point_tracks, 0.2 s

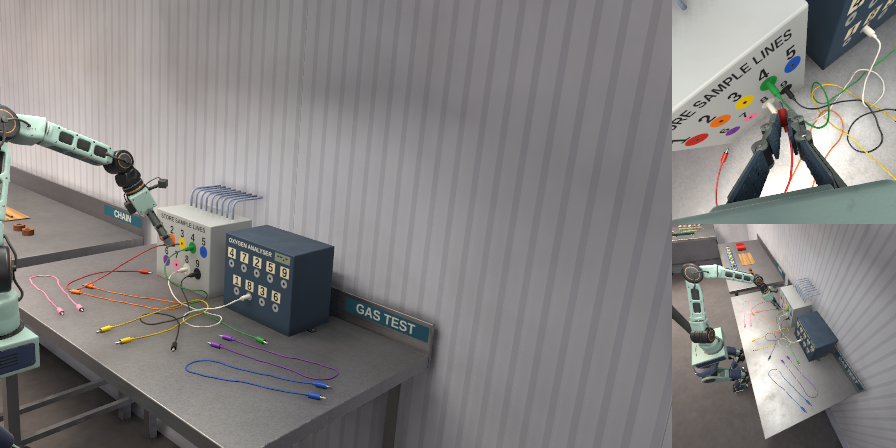R -525 48 1909, 39 81 43, 42 26 -87, 12. Base. Camera 741, 8 -97 -24
0: (145.8, 206.5, 1.857)
1: (165.0, 237.0, 1.923)
2: (166.9, 239.9, 1.895)
base: (0.000, 0.000, 0.000)

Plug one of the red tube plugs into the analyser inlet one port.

0: (158.1, 208.3, 1.814)
1: (176.6, 239.6, 1.879)
2: (178.7, 241.4, 1.862)
